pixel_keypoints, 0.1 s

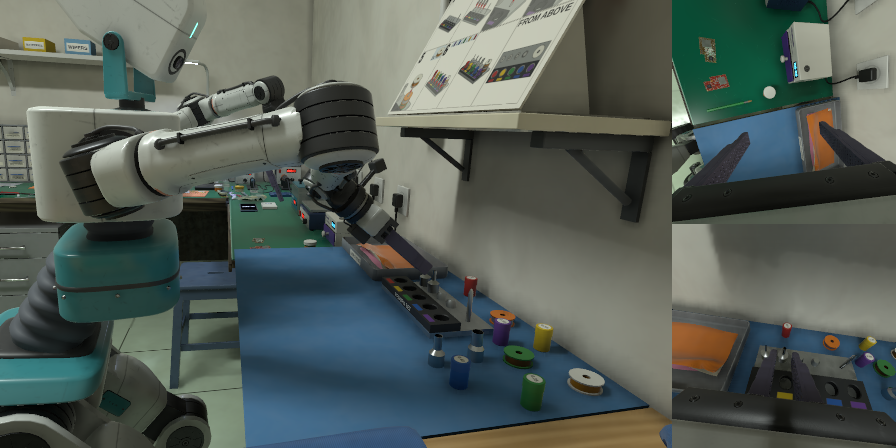R 165 78 864, 72 62 32, 23 22 -95, 27. L -82 -98 1160, 33 90 29, 92 -37 13, 128. Base. Camera 326, 4 -98 -21

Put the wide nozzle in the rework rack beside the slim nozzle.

R539499480577551481586562480 L452379500 B500500500
